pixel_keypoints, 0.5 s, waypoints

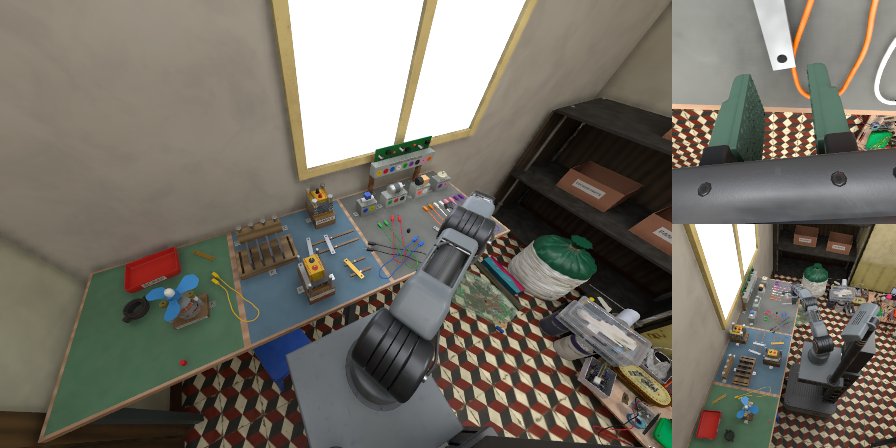R 502 52 921, 0 67 74, 79 -45 41, 32. Base. Camera 763, 0 -67 -75

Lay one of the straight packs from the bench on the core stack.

R630495524614527526621521520 B500500500
